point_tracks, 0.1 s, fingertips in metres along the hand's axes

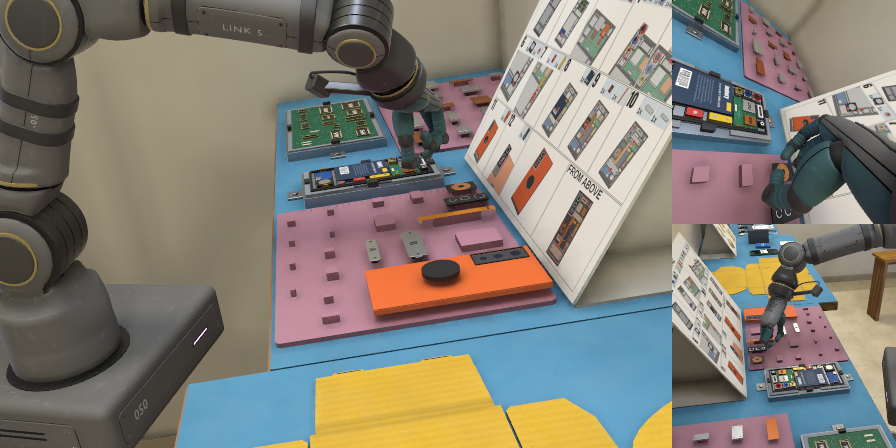R 107 -73 896, 16 90 41, 60 -42 68, 7, tips 15 25 90, 15 52 91, 5 37 63. Base. Camera 352, -14 -91 -39
0: (412.0, 65.0, 0.846)
1: (417.9, 166.8, 0.886)
2: (429.4, 158.7, 0.905)
3 thumb: (0.015, 0.025, 0.090)
4 index: (0.015, 0.052, 0.091)
5 middle: (0.005, 0.037, 0.063)
base: (0.000, 0.000, 0.000)

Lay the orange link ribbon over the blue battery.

0: (422.9, 69.0, 0.821)
1: (431.0, 172.7, 0.863)
2: (436.5, 165.9, 0.879)
3 thumb: (0.015, 0.026, 0.090)
4 index: (0.014, 0.052, 0.091)
5 middle: (0.004, 0.037, 0.063)
